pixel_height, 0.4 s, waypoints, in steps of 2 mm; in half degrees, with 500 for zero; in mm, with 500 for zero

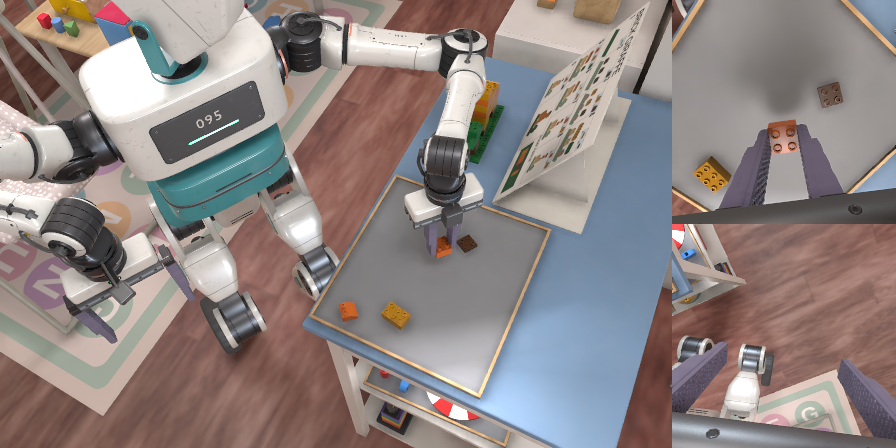R -405 839 415, 0 100 0, -86 0 -50, 128. L 95 976 598, 1 100 -1, 95 0 32, 30. Camera 1829, -9 82 56, 99 11 0

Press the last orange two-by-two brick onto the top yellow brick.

R149312495500500500500 L457179442501555500490
